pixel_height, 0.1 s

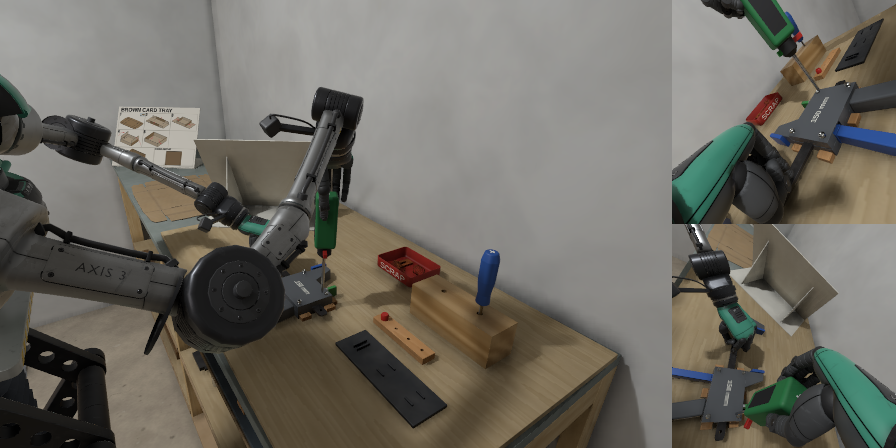R -23 270 695, 0 100 -1, -11 1 99, 36, tips 16 20 124, 21 71 125, 5 71 126, -12 70 122, -27 66 109. L -136 467 818, 28 96 -2, -96 28 10, 0, tips 21 -44 81, 17 -49 125, 6 -43 74, -10 -40 66, -22 -38 59. Base. Camera 508, 0 40 92, 100 0 0

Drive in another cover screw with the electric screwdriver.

R323207237500504500485t500537487i499479493m499489496r500495498l500500500 L278266036500500501500t500500500i495493501m500500500r500501500l500500500 B500500500
